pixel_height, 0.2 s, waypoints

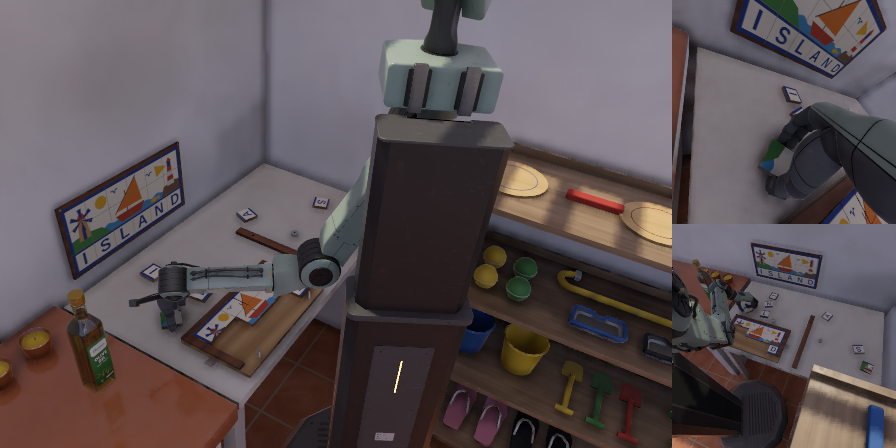R -368 1124 1063, 1 100 0, -32 0 95, 61, tips 20 16 149, 31 96 150, 8 96 150, -14 48 79. Base. Camera 1145, 5 59 81, 100 -8 0

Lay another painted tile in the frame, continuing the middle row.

R170315019500500500493t500504500i500495500m500495500r500500500 B500500500
